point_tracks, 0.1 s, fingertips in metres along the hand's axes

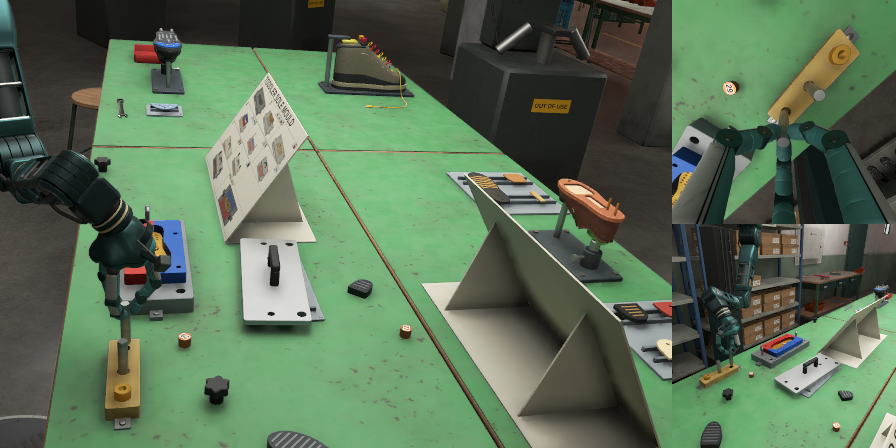R -343 135 1097, -11 89 44, -90 9 -42, 9, tips 0 -14 151, 11 6 151, -10 6 152. Base. Camera 746, 11 -89 -44
0: (121.7, 241.1, 1.044)
1: (132.7, 304.9, 1.103)
2: (114.3, 307.4, 1.091)
3 thumb: (0.000, -0.014, 0.151)
4 index: (0.011, 0.006, 0.151)
5 middle: (-0.010, 0.006, 0.152)
base: (0.000, 0.000, 0.000)

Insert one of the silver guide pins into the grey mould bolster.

0: (130.6, 230.5, 1.061)
1: (144.1, 293.5, 1.122)
2: (119.7, 296.6, 1.105)
3 thumb: (0.000, 0.010, 0.136)
4 index: (-0.019, -0.011, 0.127)
5 middle: (0.020, -0.011, 0.128)
